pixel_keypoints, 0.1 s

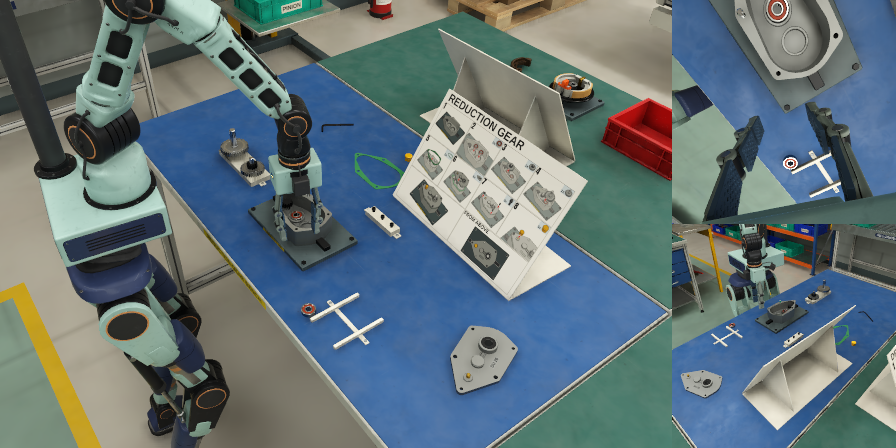R -80 6 1398, 1 74 68, 95 -22 22, 60. Base. Camera 1057, -1 -74 -67

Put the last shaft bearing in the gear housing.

R462472475448545473482528479
